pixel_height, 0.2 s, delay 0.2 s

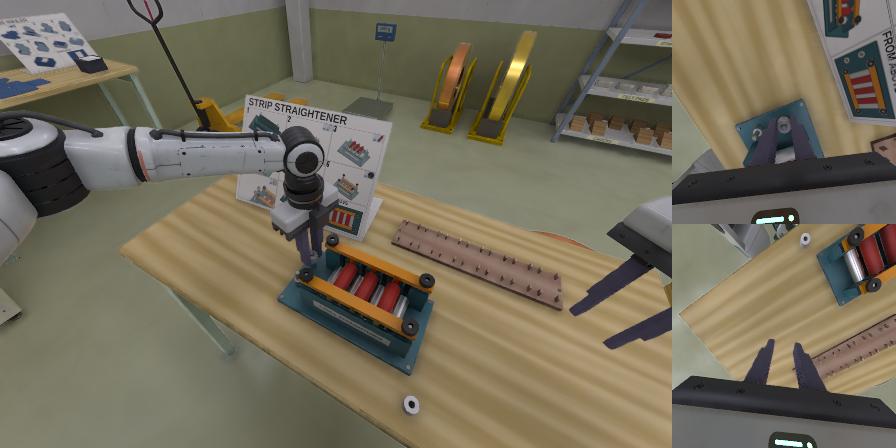R 354 338 146, 0 100 0, -35 0 94, 36. L -55 463 355, 0 100 0, 68 0 73, 23. Base. Camera 518, 0 72 70, 100 0 0

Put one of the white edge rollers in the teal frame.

R599321179 L311254053500500500515 B500500500
